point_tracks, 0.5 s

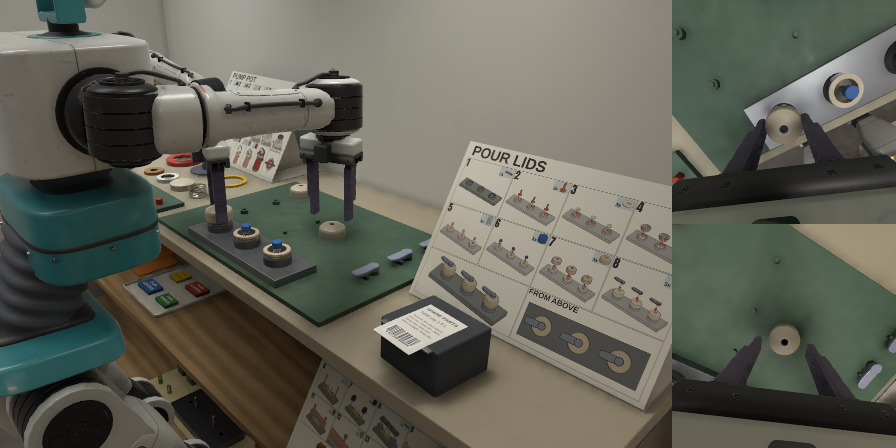R -10 -29 1253, 1 92 39, 87 18 -45, 74. L -258 -26 1253, 1 92 39, 35 36 -86, 58. Base. Camera 528, -1 -92 -39
0: (330.0, 157.5, 1.206)
1: (312.3, 206.4, 1.274)
2: (349.4, 213.8, 1.231)
10: (212.8, 158.9, 1.207)
11: (221.1, 217.6, 1.219)
12: (215.0, 205.4, 1.287)
base: (0.000, 0.000, 0.000)

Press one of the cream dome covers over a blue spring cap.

0: (330.7, 173.4, 1.221)
1: (313.1, 221.0, 1.289)
2: (349.8, 228.8, 1.246)
10: (213.0, 163.1, 1.211)
11: (221.0, 220.8, 1.228)
12: (215.6, 210.2, 1.287)
